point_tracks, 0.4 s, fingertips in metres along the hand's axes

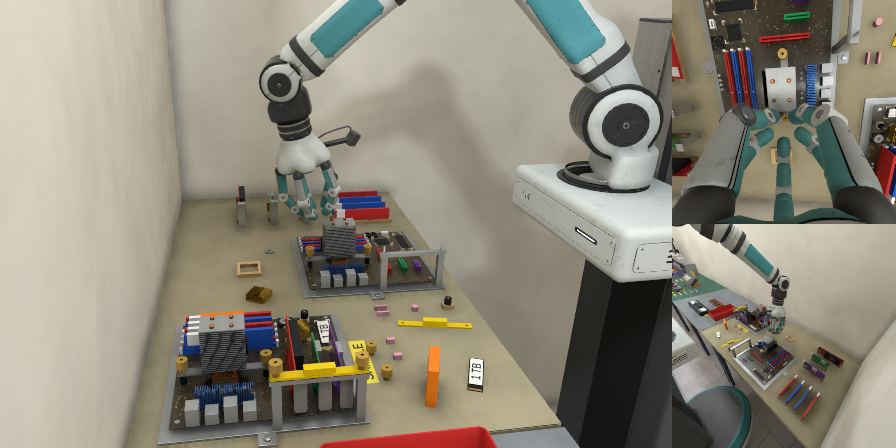R -39 -32 1119, 21 86 47, -72 46 -52, 27, tips 0 -22 147, 21 -6 147, 13 17 147, -13 17 147, -21 -6 147. Base. Camera 1332, 1 -93 -38
0: (299.4, 148.5, 1.063)
1: (323.5, 201.0, 1.131)
2: (305.2, 212.0, 1.107)
3 thumb: (0.000, -0.022, 0.147)
4 index: (0.021, -0.006, 0.147)
5 middle: (0.013, 0.017, 0.147)
6 ring: (-0.013, 0.017, 0.147)
7 little: (-0.021, -0.006, 0.147)
base: (0.000, 0.000, 0.000)

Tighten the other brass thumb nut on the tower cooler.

0: (282.8, 157.9, 1.059)
1: (305.7, 206.1, 1.139)
2: (304.0, 218.9, 1.099)
6 ring: (-0.013, 0.018, 0.147)
